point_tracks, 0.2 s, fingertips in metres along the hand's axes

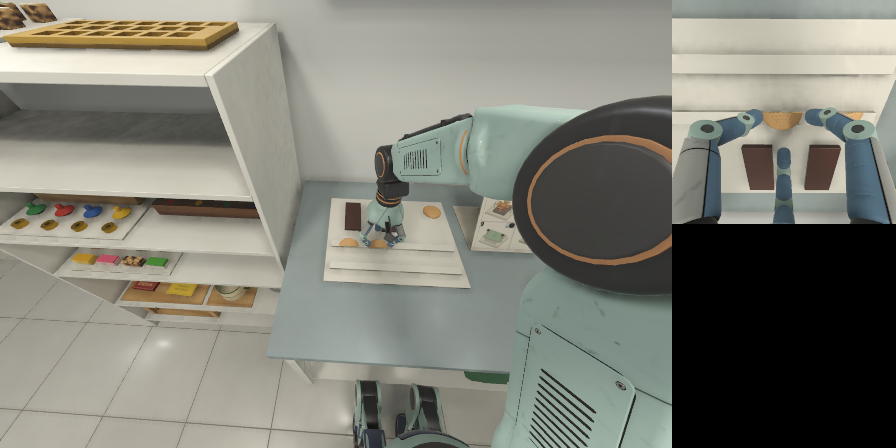R 124 38 646, 0 65 76, -84 -41 35, 55, tips 0 -36 147, 31 18 147, -31 18 146. Base. Camera 1400, 0 -64 -76
0: (385.0, 207.0, 0.554)
1: (390.1, 242.1, 0.632)
2: (366.4, 230.8, 0.659)
3 thumb: (0.000, -0.036, 0.147)
4 index: (0.031, 0.018, 0.147)
5 middle: (-0.031, 0.018, 0.146)
base: (0.000, 0.000, 0.000)

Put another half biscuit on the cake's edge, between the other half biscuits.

0: (385.1, 209.1, 0.559)
1: (389.8, 243.6, 0.637)
2: (366.4, 232.2, 0.664)
